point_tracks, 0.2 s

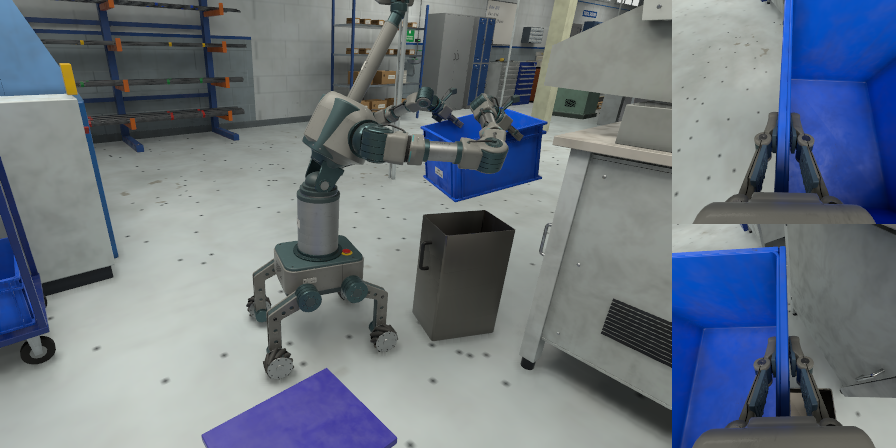R 704 -344 1559, 79 41 46, 26 46 -85, 12. L 549 -449 1795, 79 40 46, 26 46 -85, 12. Base. Camera 1135, 2 -92 -40
0: (497.2, 118.5, 1.504)
1: (513.1, 133.7, 1.573)
2: (518.3, 135.9, 1.546)
10: (439.4, 108.5, 1.740)
11: (459.2, 123.7, 1.782)
12: (455.6, 122.0, 1.809)
base: (0.000, 0.000, 0.000)

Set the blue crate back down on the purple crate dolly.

0: (497.2, 117.7, 1.501)
1: (513.8, 133.1, 1.566)
2: (517.2, 134.6, 1.549)
10: (439.4, 108.2, 1.738)
11: (458.3, 123.2, 1.786)
12: (456.0, 122.0, 1.803)
